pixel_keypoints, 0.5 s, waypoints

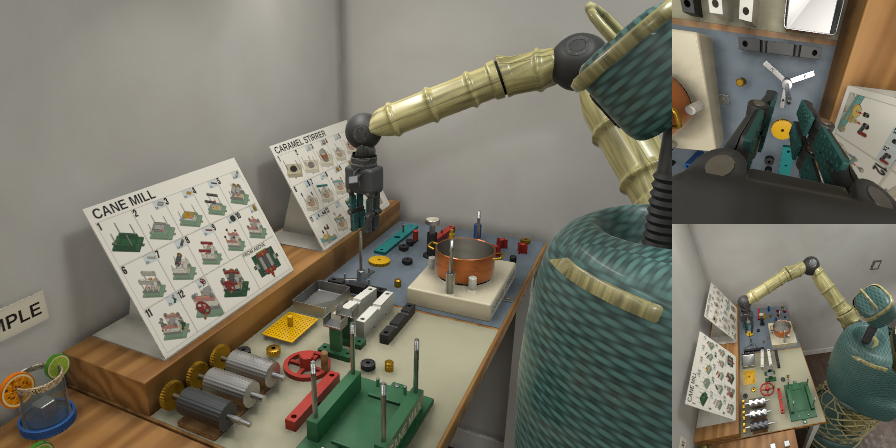R 72 -1 1408, 3 94 34, -78 -19 60, 28. Base. Camera 632, -3 -94 -34

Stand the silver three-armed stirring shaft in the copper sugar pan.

R527454511535524511520519511 B500500500
